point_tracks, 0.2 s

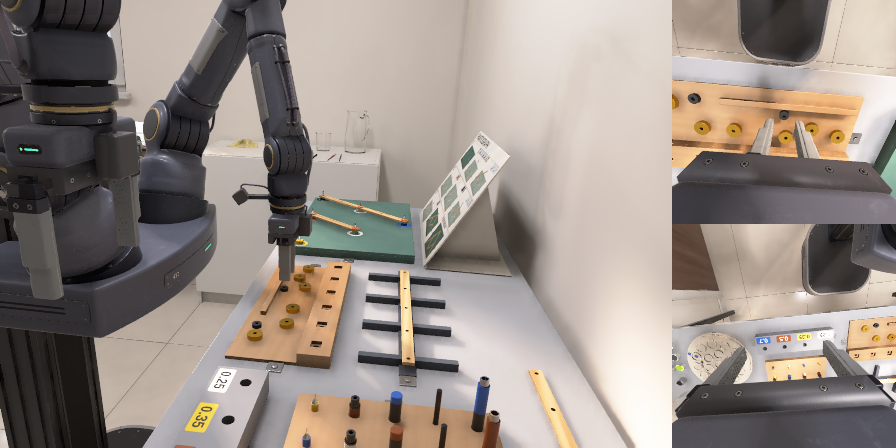R -222 29 444, -4 95 31, 13 -31 94, 110. L -95 89 935, -4 95 31, 11 -31 94, 30. Base. Camera 430, 4 -95 -31
0: (75.1, 121.6, 0.406)
1: (41.9, 285.0, 0.382)
2: (129.7, 231.7, 0.505)
10: (286.3, 209.5, 0.897)
11: (288.6, 264.1, 0.959)
12: (283.1, 274.4, 0.911)
base: (0.000, 0.000, 0.000)

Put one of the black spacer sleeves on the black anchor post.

0: (74.8, 121.6, 0.406)
1: (41.7, 285.0, 0.382)
2: (129.6, 231.8, 0.505)
10: (285.9, 213.1, 0.900)
11: (288.2, 267.3, 0.961)
12: (282.7, 277.7, 0.914)
